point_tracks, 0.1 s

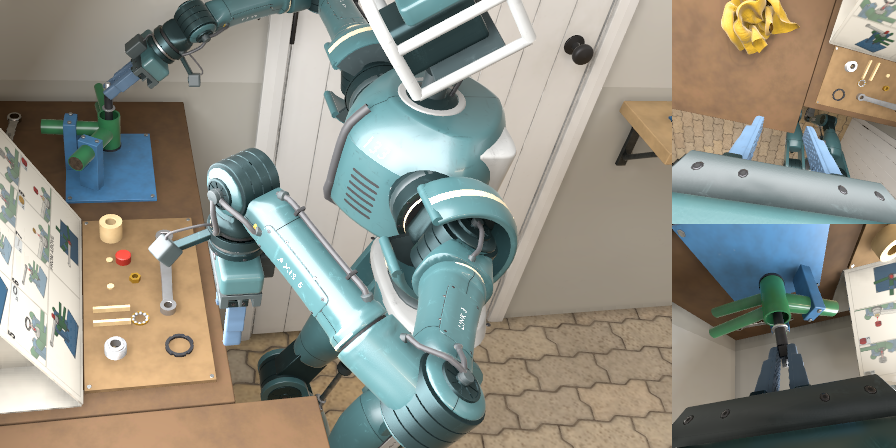R -422 -254 1531, -80 55 25, 23 66 -71, 12. L -132 112 998, -16 75 64, -23 -66 71, 56. Base. Camera 1040, 16 -75 -64
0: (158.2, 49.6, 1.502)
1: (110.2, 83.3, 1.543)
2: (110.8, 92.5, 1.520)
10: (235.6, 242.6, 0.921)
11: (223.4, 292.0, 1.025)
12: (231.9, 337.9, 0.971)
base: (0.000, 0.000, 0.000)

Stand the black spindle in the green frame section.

0: (158.4, 51.6, 1.504)
1: (110.7, 87.0, 1.541)
2: (111.0, 92.7, 1.526)
10: (235.5, 242.7, 0.921)
11: (223.4, 292.1, 1.025)
12: (231.9, 338.0, 0.971)
